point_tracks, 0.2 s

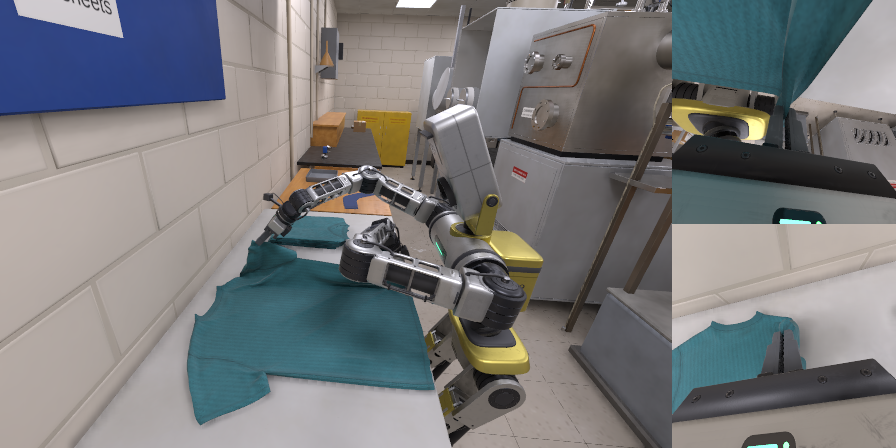R -258 56 1034, -71 62 34, 8 -40 91, 3. L 240 182 1055, 44 80 41, 4 -48 88, 5. Base. Camera 1501, 4 -91 -41
0: (282.0, 217.4, 0.994)
1: (258.1, 241.2, 1.024)
2: (260.2, 238.1, 1.045)
10: (391.5, 249.0, 1.005)
11: (403.5, 273.1, 1.066)
12: (404.6, 277.7, 1.044)
base: (0.000, 0.000, 0.000)

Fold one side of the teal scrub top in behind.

0: (279.3, 222.4, 0.969)
1: (254.6, 248.2, 0.989)
2: (255.6, 245.3, 1.007)
10: (391.8, 250.7, 0.995)
11: (404.5, 275.1, 1.054)
12: (405.2, 280.1, 1.031)
